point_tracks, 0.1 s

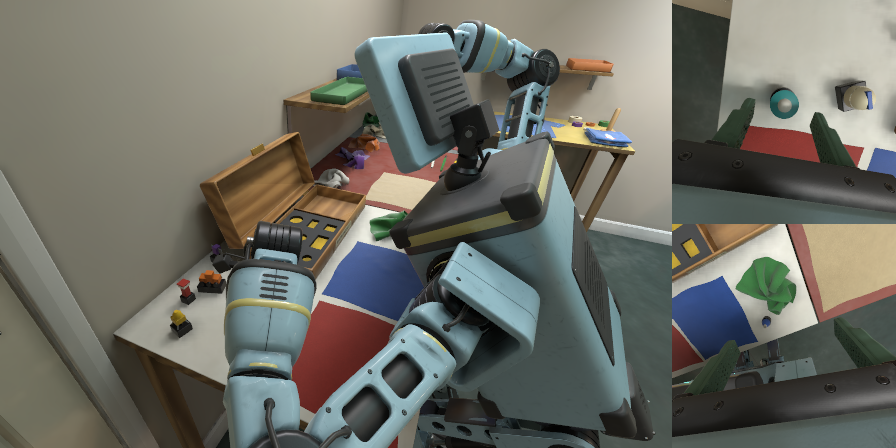R 237 -277 918, -3 84 55, 54 -45 71, 110. L -146 190 637, -26 75 61, 38 -50 78, 65. Base. Camera 1374, 3 -84 -55
0: (427.7, 77.3, 0.852)
1: (411.3, 129.4, 0.872)
2: (427.7, 118.5, 0.965)
10: (268.0, 281.3, 0.565)
11: (271.2, 306.0, 0.671)
12: (246.7, 338.2, 0.604)
base: (0.000, 0.000, 0.000)

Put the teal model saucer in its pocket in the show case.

0: (427.7, 77.3, 0.853)
1: (411.3, 129.4, 0.872)
2: (427.7, 118.5, 0.965)
10: (267.8, 285.4, 0.570)
11: (270.9, 309.3, 0.676)
12: (246.6, 341.5, 0.610)
